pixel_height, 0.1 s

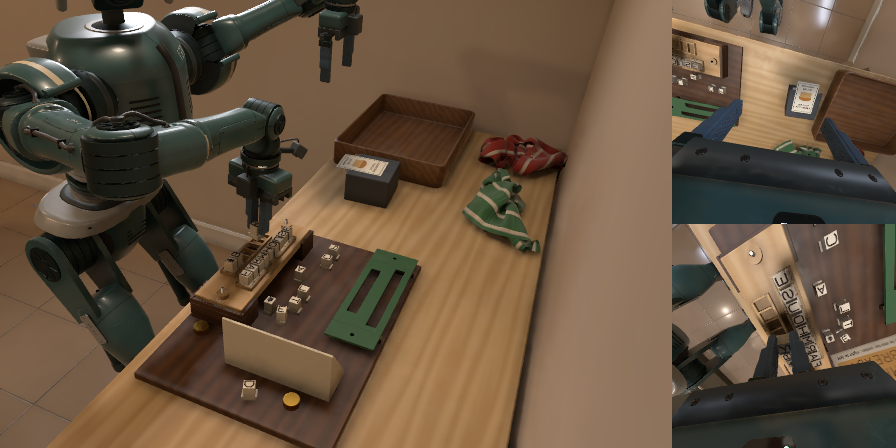R -110 582 859, -5 100 -2, 82 3 -57, 17. L 24 381 1169, 0 100 0, 38 0 92, 110. Base. Camera 715, 3 55 83, 100 -6 0

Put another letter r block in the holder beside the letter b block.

R244229129499479502483 L336067334
